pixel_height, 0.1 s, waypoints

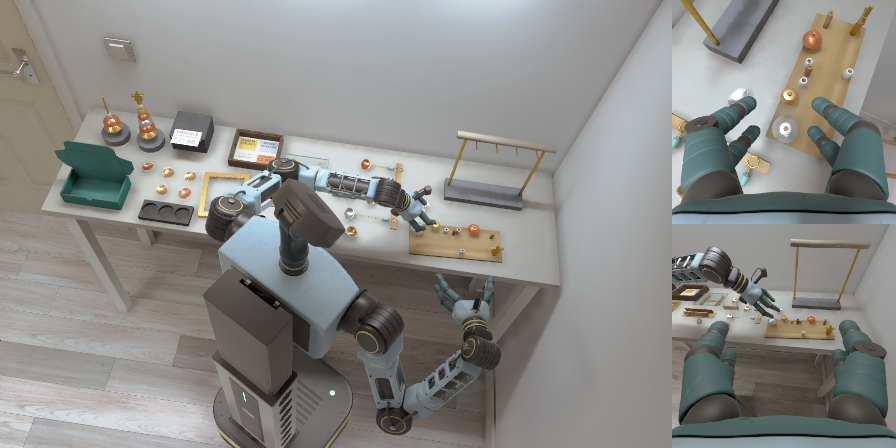R 411 1336 671, 2 34 94, 100 0 -2, 112, tips 19 -66 131, 19 66 131, -19 66 131, -19 -66 131. L 365 1514 996, 62 76 19, 30 0 -96, 57, tips 19 36 131, 19 -36 131, -19 -36 131, -19 36 131. Base. Camera 1608, 5 85 53, 100 -6 0

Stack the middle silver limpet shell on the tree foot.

R463284272500500500500i500500500m500500500 L423219068500500499501t500500500i500500500m500500500r500500500 B500501500
